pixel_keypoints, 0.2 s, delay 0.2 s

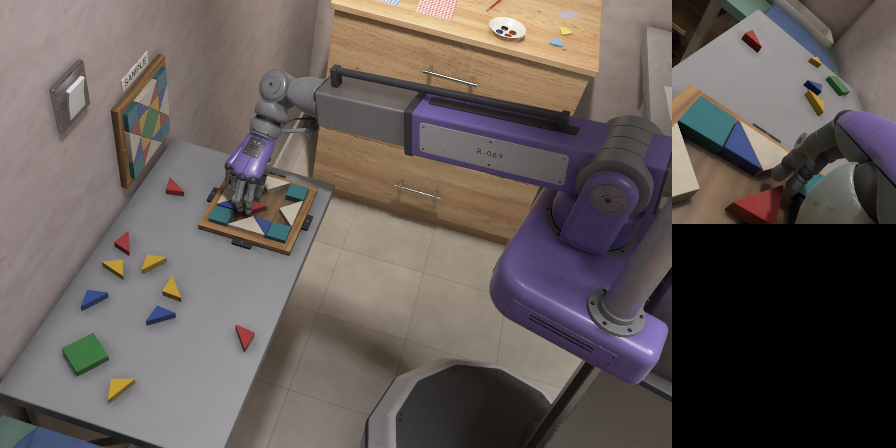R -172 -47 1438, -17 75 64, -38 55 -75, 39, tips 15 21 122, 23 75 123, 6 75 123, -8 30 75, -18 32 69. Base. Camera 1071, 12 -67 -73

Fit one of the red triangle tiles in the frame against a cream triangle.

R423396499420463494405483487t500500500i500500500m500500500r500501503l500501503 B500500500
